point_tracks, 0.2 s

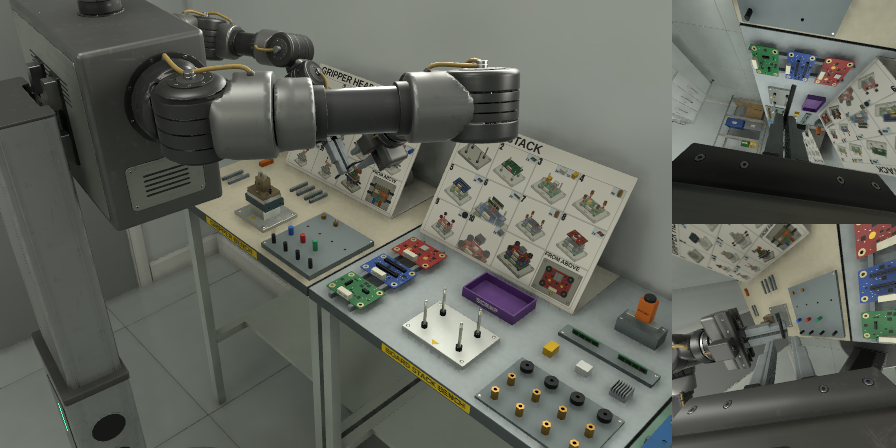R 50 -137 1380, -40 29 87, 42 90 -11, 22. L 18 -121 1444, 41 91 -10, 82 -32 48, 5. Base. Camera 1774, -1 -84 -54
0: (386.8, 132.6, 1.276)
1: (355.2, 147.3, 1.383)
2: (363.9, 165.5, 1.378)
10: (320.4, 117.0, 1.456)
11: (347.9, 165.1, 1.450)
12: (338.6, 168.3, 1.439)
base: (0.000, 0.000, 0.000)

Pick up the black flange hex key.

0: (386.7, 132.6, 1.276)
1: (355.2, 147.3, 1.383)
2: (363.9, 165.5, 1.378)
10: (320.6, 117.0, 1.455)
11: (347.6, 165.2, 1.447)
12: (340.1, 167.9, 1.438)
